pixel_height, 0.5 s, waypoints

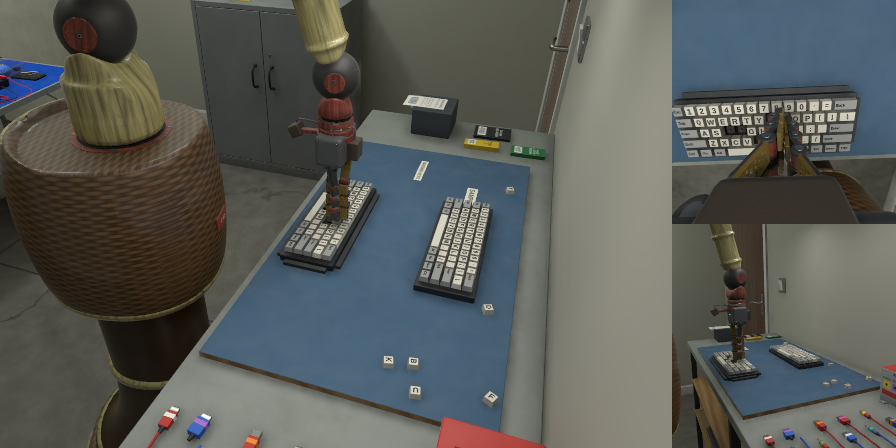R 0 591 896, 0 100 0, -33 0 -94, 0. Base. Camera 657, 0 57 82, 100 0 0

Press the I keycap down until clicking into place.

R335219047500500500501 B500500500
